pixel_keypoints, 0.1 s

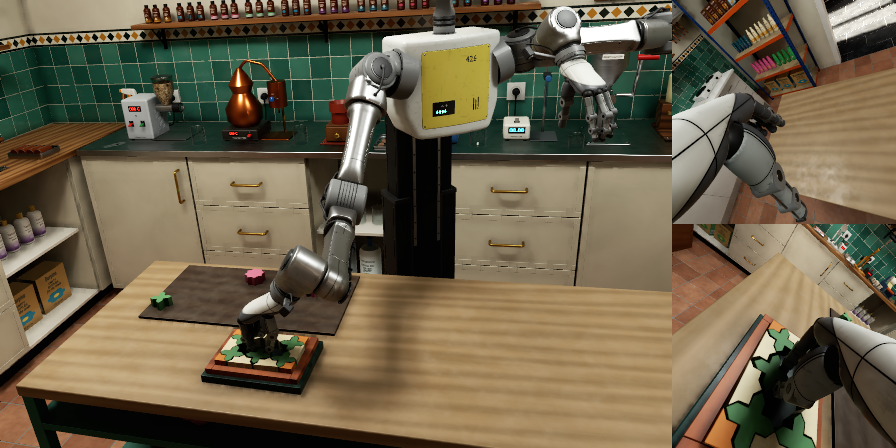R -160 275 1270, 7 91 41, -95 -6 31, 2, tips 17 39 134, 18 65 135, 7 48 68, -11 47 60. L 537 -211 1304, 7 91 40, -34 -36 87, 104, tips 9 10 133, 25 -112 135, 6 -113 135, -11 -113 131. Base. Camera 1631, -7 -91 -40

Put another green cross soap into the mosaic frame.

R417619497428691498422689497t502518493i502483493m500499500r500499500 L745275500
